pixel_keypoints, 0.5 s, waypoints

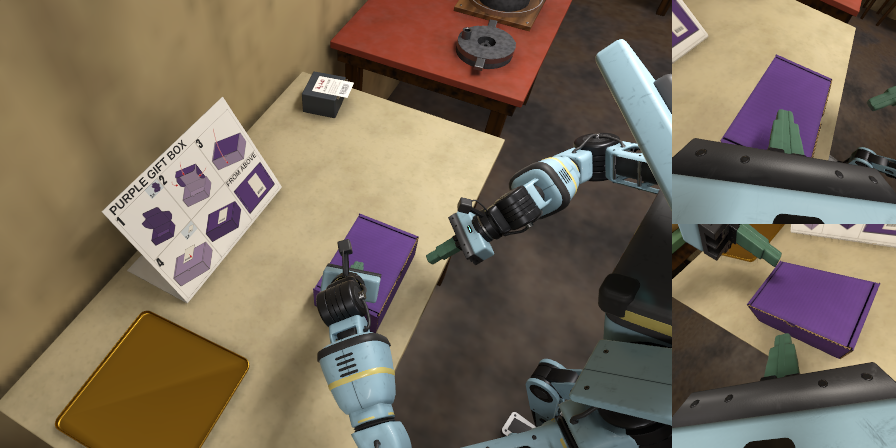R 215 74 1142, -75 52 41, -21 -78 59, 0. L 48 95 1120, 18 -23 96, 97 19 -14, 0. Base. Camera 1107, 0 -60 -80

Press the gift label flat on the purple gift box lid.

R642507500 L512592500526566500515562501 B509484521
